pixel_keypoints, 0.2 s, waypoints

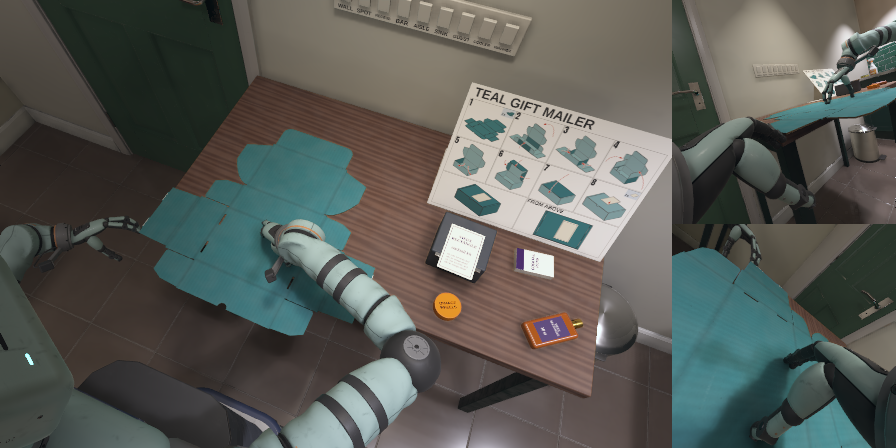R -138 56 968, -3 47 88, -60 -71 36, 81, tips 12 -8 102, 18 88 105, 3 90 105. L -501 47 1006, 69 47 56, -59 80 6, 70, tips 12 2 105, 18 -81 106, 4 -81 106. Base. Camera 1686, 2 -49 -87

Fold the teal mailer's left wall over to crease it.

R434502513451561511430519509t499503501i500501500m504490503 L246495493287551493307509494t500500500i500500500m500500499 B500500500
